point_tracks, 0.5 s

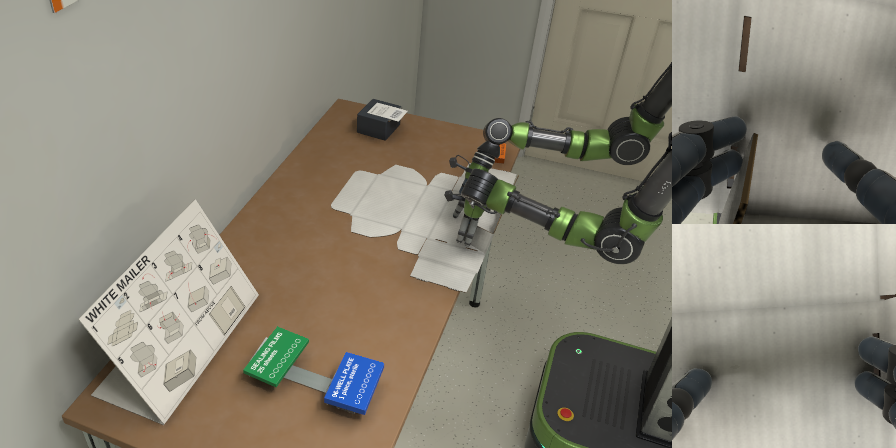R 367 -64 2066, -23 66 72, 38 -62 69, 89, tips 0 -54 145, 12 53 147, -12 52 146. L 361 22 1945, -8 70 71, 35 -64 68, 47, tips 0 33 145, 12 -31 147, -12 -33 147. Base. Camera 2063, 0 -77 -63
0: (476.1, 171.9, 1.980)
1: (455.7, 212.4, 2.028)
2: (465.3, 190.2, 2.104)
3: (0.000, -0.054, 0.145)
4: (0.012, 0.053, 0.147)
5: (-0.012, 0.052, 0.146)
10: (475.8, 199.4, 1.860)
11: (468.7, 223.2, 1.968)
12: (463.2, 239.1, 1.922)
13: (0.000, 0.033, 0.145)
14: (0.012, -0.031, 0.147)
15: (-0.012, -0.033, 0.147)
base: (0.000, 0.000, 0.000)

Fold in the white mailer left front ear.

0: (476.1, 174.8, 1.985)
1: (456.1, 215.2, 2.034)
2: (465.8, 192.0, 2.110)
3: (0.000, -0.055, 0.145)
5: (-0.012, 0.054, 0.146)
10: (492.3, 193.7, 1.879)
11: (490.9, 217.5, 1.984)
12: (480.9, 232.0, 1.947)
13: (0.000, 0.032, 0.145)
15: (-0.012, -0.029, 0.147)
